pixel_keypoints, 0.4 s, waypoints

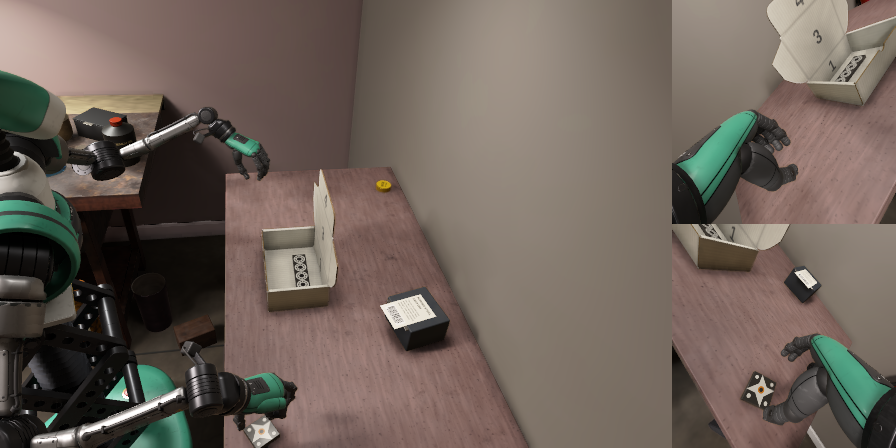R -141 363 912, -6 77 64, 80 -35 49, 80, tips 15 -1 124, 24 94 125, 7 94 125, -10 40 66, -21 39 59. L -258 -151 1463, 15 81 56, -94 -5 33, 29, tips 15 -24 124, 21 -69 126, 4 -69 125, -12 -70 122, -27 -72 109. Base. Camera 1805, 6 -78 -63

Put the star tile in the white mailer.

R423741506403813505448771505t500500500i500500500m500500500r500500500l500500500 L407374500409426501425427499t500500501i500500500m500500500l500500500 B500500500
